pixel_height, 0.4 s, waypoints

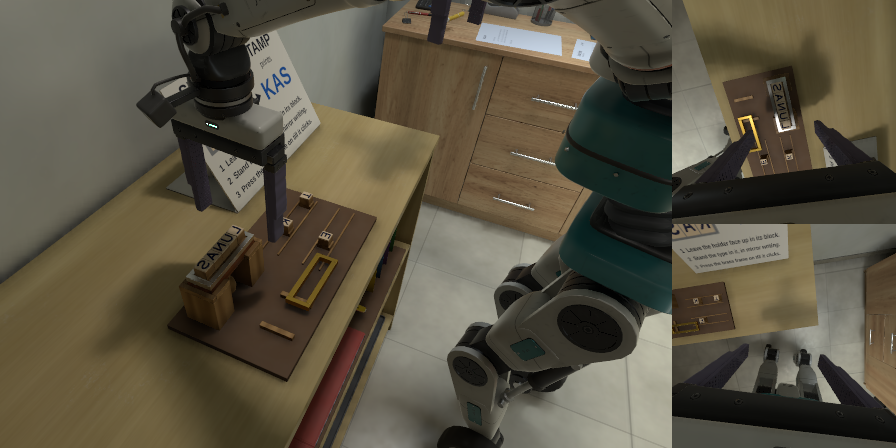R 219 248 776, 0 100 0, 64 0 77, 128. L -112 409 453, 0 100 0, -89 0 46, 110. Base. Camera 545, 4 68 73, 100 -5 0

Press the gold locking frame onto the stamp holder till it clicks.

R456024297500500500500 L273209156497578500508 B500500500
